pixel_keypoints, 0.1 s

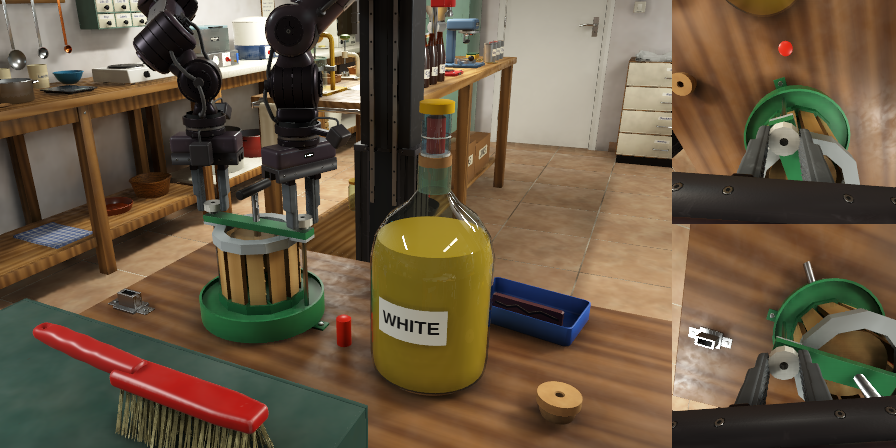R -212 -36 1008, 2 94 35, 100 1 -9, 29. L -53 -10 928, 3 93 36, -76 25 -59, 29. Base. Camera 511, -3 -93 -36

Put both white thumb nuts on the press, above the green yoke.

R370366500363465511391471490 L461380500447494507483486494 B500500500
